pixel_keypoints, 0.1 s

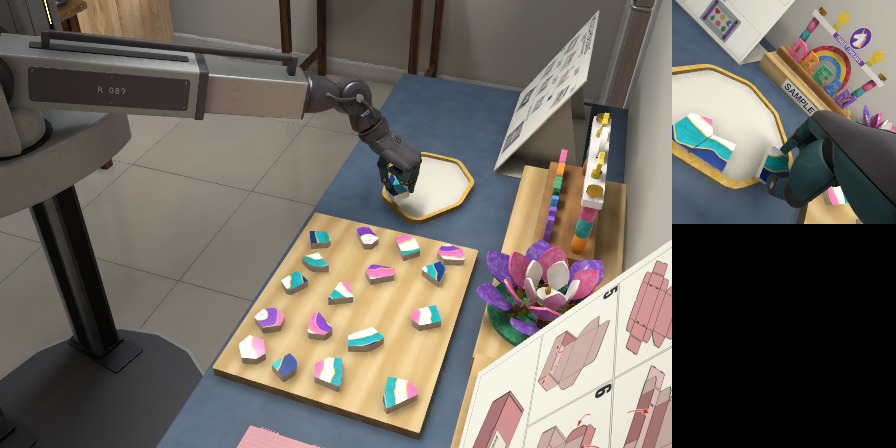R 138 -82 1426, -2 79 61, 97 16 -18, 13, tips 15 23 122, 16 71 123, 7 32 70, -8 29 64, -17 31 57. Base. Camera 1682, 0 -79 -62

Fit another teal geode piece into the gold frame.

R566362524557433522567434524t501515495i501486498m500500500r500500499l500500501 B500500500
